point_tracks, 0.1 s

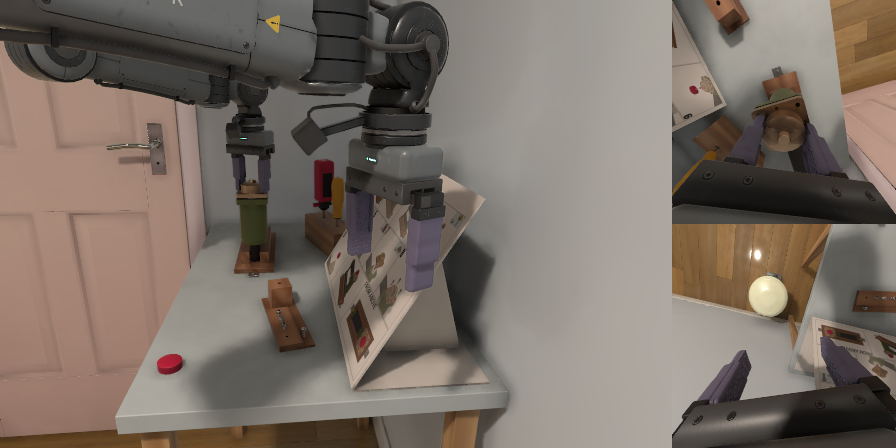R 54 37 458, -2 95 31, -51 -28 82, 94. L -189 -87 973, -1 95 31, -93 -12 34, 51. Base. Camera 414, 2 -95 -31
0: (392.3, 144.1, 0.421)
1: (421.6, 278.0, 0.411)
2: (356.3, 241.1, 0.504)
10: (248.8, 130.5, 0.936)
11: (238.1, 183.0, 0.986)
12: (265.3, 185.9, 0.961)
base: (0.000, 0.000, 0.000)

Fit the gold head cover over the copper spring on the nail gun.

0: (392.5, 143.9, 0.419)
1: (421.9, 278.1, 0.410)
2: (356.4, 241.2, 0.503)
10: (248.1, 136.3, 0.937)
11: (239.0, 188.7, 0.984)
12: (262.3, 191.4, 0.964)
